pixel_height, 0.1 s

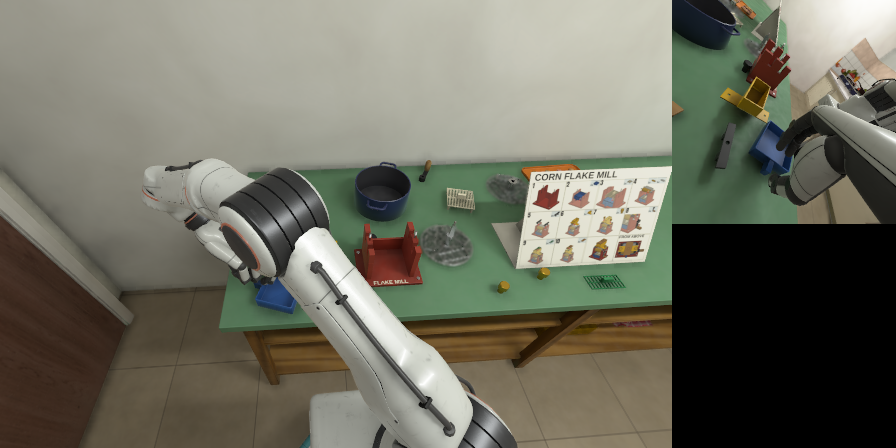R -209 689 450, 3 99 -12, 97 -6 -25, 44, tips 21 34 176, 34 99 178, 9 100 178, -14 57 94, -30 55 84. Base. Head -5 48. Camera 766, 0 74 67, 100 0 0

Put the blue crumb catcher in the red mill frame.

R253272075500500500501t500500500i500500500r500500499l500500500 B500500500
